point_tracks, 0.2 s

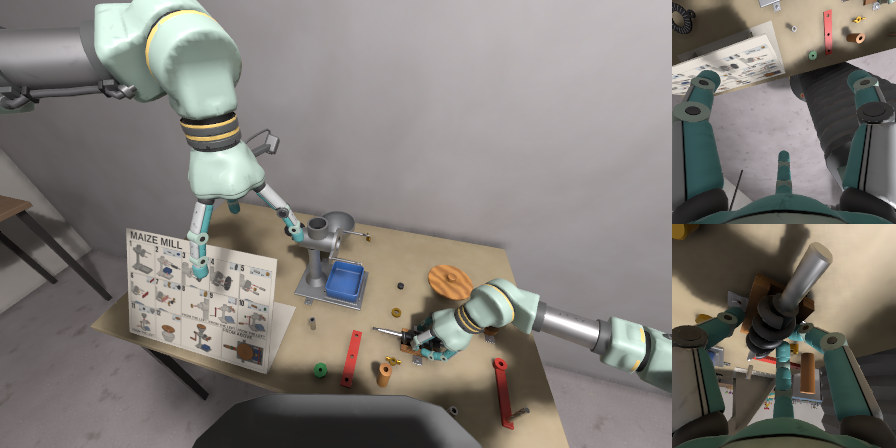R 219 315 641, -44 67 60, -29 52 -80, 39, tips 0 -57 147, 12 5 146, -12 6 146. L -142 16 394, 0 76 65, 100 1 -1, 142, tips 0 82 147, 71 -41 147, -71 -41 147. Base. Camera 1466, 0 -76 -65
0: (454.1, 325.8, 0.569)
1: (420.4, 335.5, 0.664)
2: (420.1, 356.7, 0.617)
3: (0.000, -0.057, 0.147)
4: (0.012, 0.005, 0.146)
5: (-0.012, 0.006, 0.146)
10: (222.7, 163.3, 0.316)
11: (296.0, 233.5, 0.393)
12: (193.6, 232.7, 0.394)
13: (0.000, 0.082, 0.147)
14: (0.071, -0.041, 0.147)
15: (-0.071, -0.041, 0.147)
base: (0.000, 0.000, 0.000)

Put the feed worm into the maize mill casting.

0: (454.4, 325.8, 0.571)
1: (420.9, 339.2, 0.658)
2: (420.7, 352.3, 0.628)
3: (0.000, -0.038, 0.147)
4: (0.016, 0.000, 0.148)
5: (-0.006, 0.002, 0.146)
10: (223.3, 163.1, 0.317)
11: (296.3, 233.4, 0.394)
12: (194.0, 232.5, 0.395)
